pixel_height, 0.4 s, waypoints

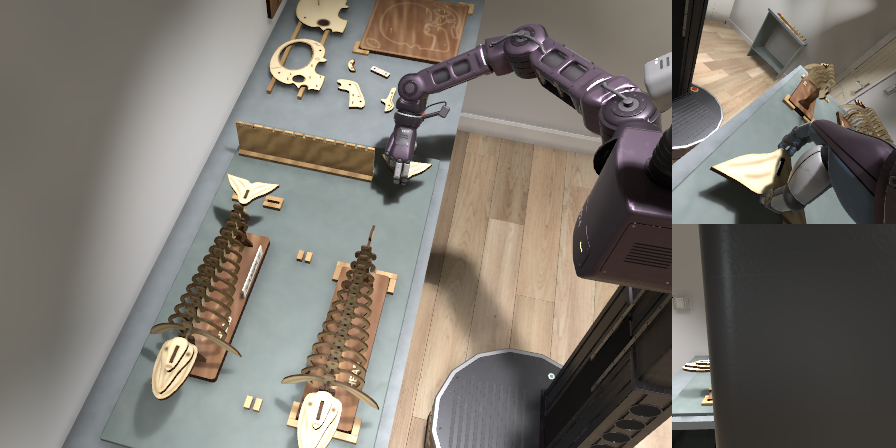R 164 1195 1012, -1 100 1, -28 0 -96, 52, tips 12 7 104, 21 71 105, 5 72 105, -8 35 48, -18 34 43. Base. Camera 1289, 0 81 58, 100 0 0

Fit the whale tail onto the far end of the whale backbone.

R405144188500499499485t502522497i498484498m500494499r500500500l501499501 B500500500
